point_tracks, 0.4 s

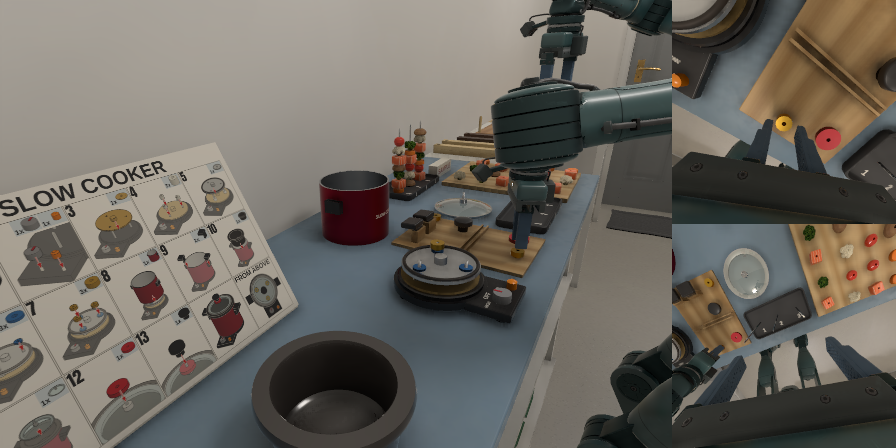R 479 -288 928, 4 92 38, 70 -30 65, 110. L 351 27 807, 4 93 37, 23 -37 90, 31. Base. Camera 399, -4 -92 -38
0: (562.3, 32.0, 0.882)
1: (542.0, 95.0, 0.886)
2: (563.9, 89.0, 0.970)
10: (526.7, 176.2, 0.763)
11: (516.7, 231.8, 0.830)
12: (520.9, 242.5, 0.785)
base: (0.000, 0.000, 0.000)

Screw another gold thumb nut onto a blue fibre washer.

0: (562.4, 31.9, 0.882)
1: (542.0, 95.0, 0.886)
2: (563.9, 88.9, 0.970)
10: (526.4, 179.7, 0.765)
11: (516.4, 234.9, 0.833)
12: (520.6, 245.7, 0.787)
